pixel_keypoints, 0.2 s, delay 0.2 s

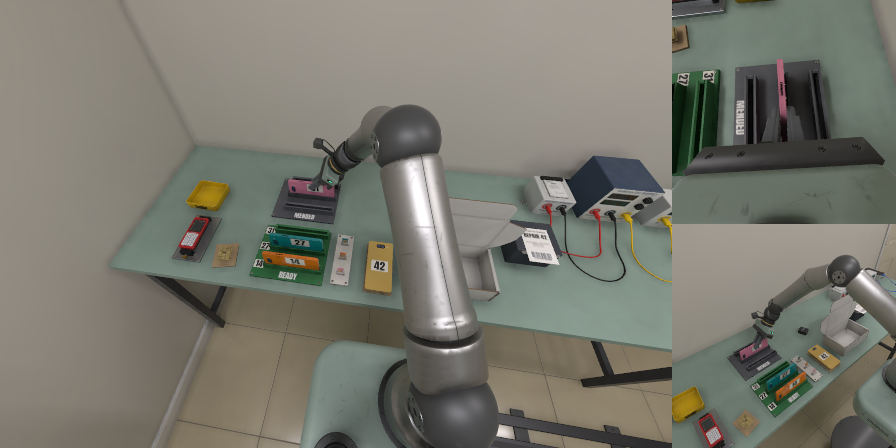R -78 -132 883, -63 38 68, 15 -80 58, 8. Camera 710, 0 -59 -81

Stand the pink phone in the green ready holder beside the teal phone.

R498401464475434470476428464
